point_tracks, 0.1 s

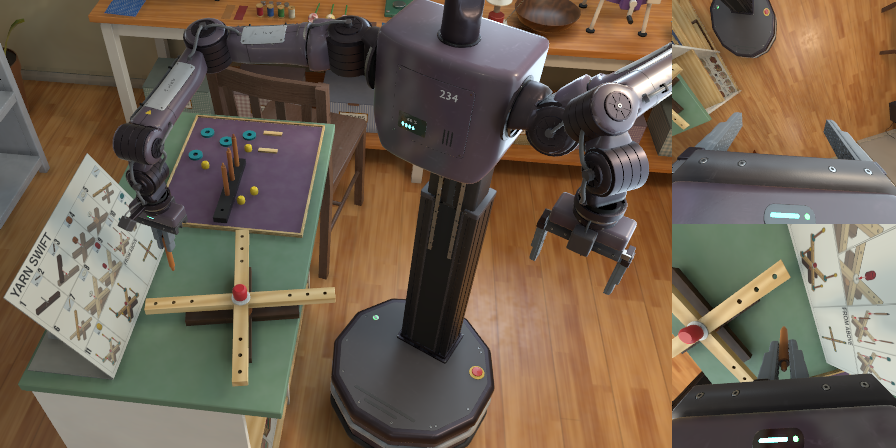R -376 44 1470, -1 69 72, -93 -27 25, 12. L 370 69 1038, -1 69 72, 83 41 -38, 110. Base. Camera 2084, 1 -69 -72
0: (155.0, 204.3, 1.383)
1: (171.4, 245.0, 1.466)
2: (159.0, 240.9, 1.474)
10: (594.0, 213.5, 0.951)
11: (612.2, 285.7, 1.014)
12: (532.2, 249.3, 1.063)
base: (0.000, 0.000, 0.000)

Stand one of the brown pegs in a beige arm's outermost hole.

0: (144.2, 218.6, 1.349)
1: (159.6, 258.1, 1.434)
2: (151.1, 256.4, 1.437)
10: (594.2, 213.3, 0.952)
11: (612.4, 285.5, 1.014)
12: (532.4, 249.1, 1.063)
